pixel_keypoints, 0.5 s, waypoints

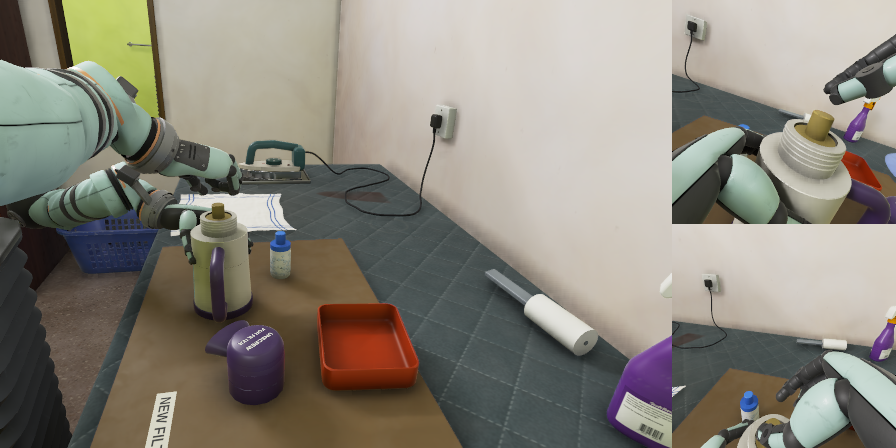R -168 -49 575, -10 43 90, 99 2 10, 16, tips 13 18 104, 13 58 105, 5 37 62. L -178 41 619, 53 70 -48, -79 19 -58, 74, tips 13 2 105, 18 -85 105, 4 -84 106. Base. Camera 398, 5 -92 -38

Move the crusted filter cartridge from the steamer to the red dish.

R365385509372459508392460507t500504500i500497500m500500499 L356462501358550509408531494t499463498i499522503m500521499 B500500500
